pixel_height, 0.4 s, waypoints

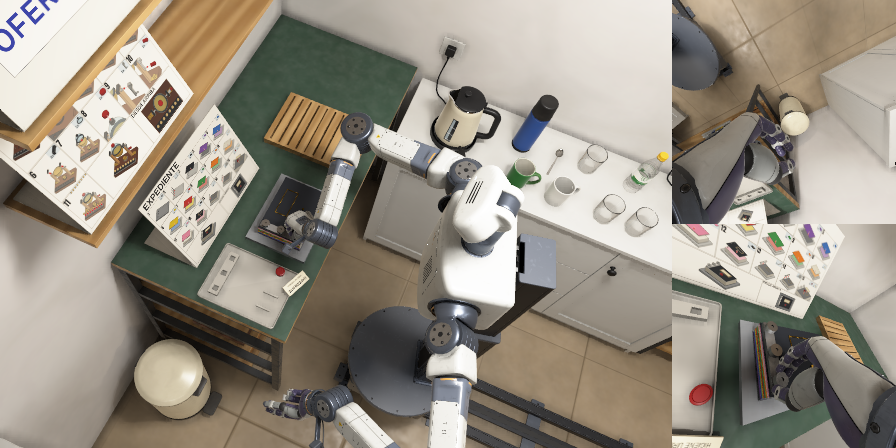R 30 1614 778, 0 100 2, -54 -1 84, 17, tips 15 32 124, 23 63 125, 6 64 125, -10 43 56, -22 41 51. L -22 1543 250, -93 31 19, -31 -95 4, 10, tips 15 -34 124, 24 -59 125, 7 -60 125, -10 -40 66, -21 -39 59. Camera 1703, 9 89 45, 100 -10 0

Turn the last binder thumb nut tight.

R295235088501530499485t501509498i499496499m500493498r499499500l501500500 L269404160500500500499i500500500m500499500r500500500l500500500
